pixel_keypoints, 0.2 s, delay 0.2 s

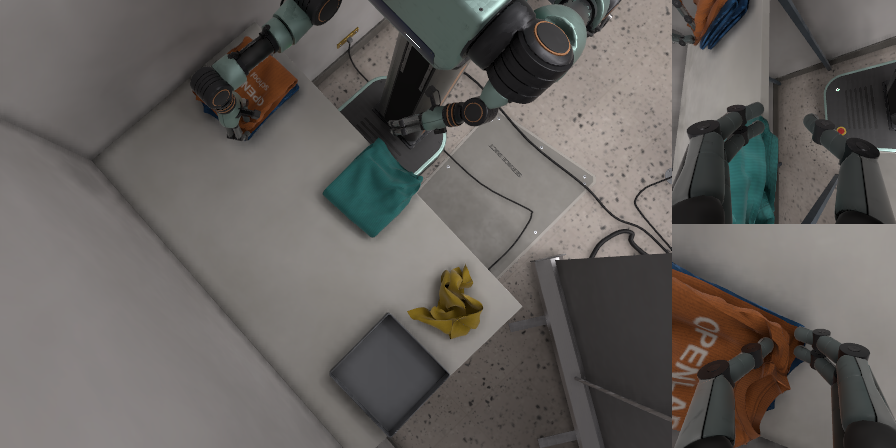R -250 -268 1289, 13 16 98, -22 97 -13, 22, tips 0 -20 145, 12 19 146, -12 18 146. L 178 -278 1314, -74 0 68, 61 -42 67, 43, tips 0 31 146, 12 -30 147, -12 -30 146. Base. Camera 1322, 0 -10 -99

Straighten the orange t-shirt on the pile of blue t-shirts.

R393327499410340500405366499t500502499i500499500m500499499 L601340500570344502556355498t500500500i500500500m500499501 B500500500
